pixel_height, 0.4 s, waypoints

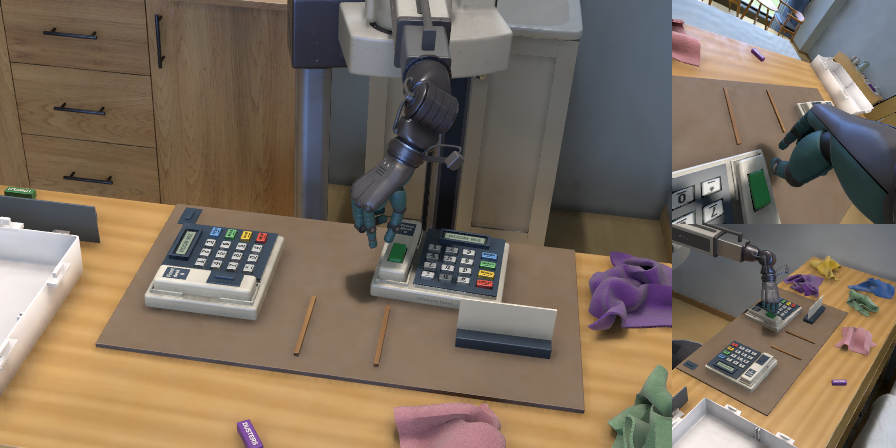R 102 910 1368, 7 100 -1, -86 6 -51, 2, tips 15 33 122, 16 63 122, 6 37 87, -8 32 78, -18 32 70. Base. Camera 1025, 2 54 84, 100 -3 0

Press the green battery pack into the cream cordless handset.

R392235109496432495501t499500500i500500500m501500500r500500499l500500501 B500500500
